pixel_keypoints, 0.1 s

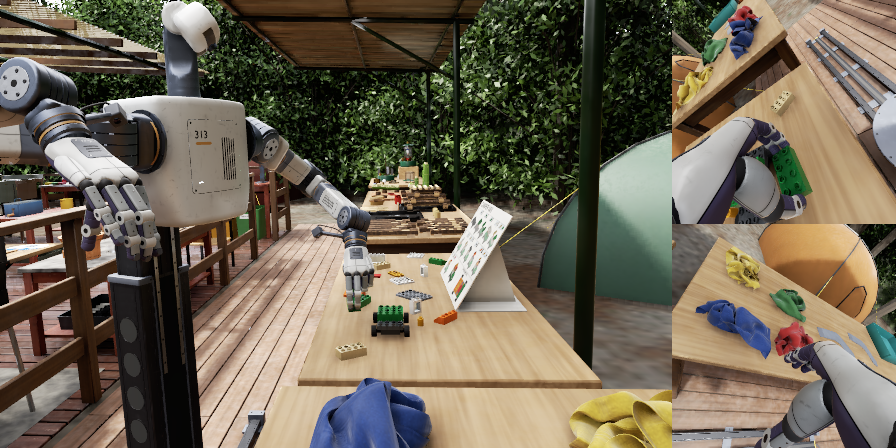R -273 26 643, 4 99 15, 88 4 -48, 96, tips 15 -12 123, 21 106 124, 4 106 125, -13 107 122, -28 104 102. L 44 198 1329, 3 99 15, -3 -15 99, 58, tips 16 -10 124, 23 -83 125, 6 -83 125, -9 -41 57, -21 -41 52. Base. Camera 468, -4 -99 -15

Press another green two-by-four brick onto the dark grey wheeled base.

R273386500 L514539499515602494517612504t501479497i499510499m501511498r499499499l500499499
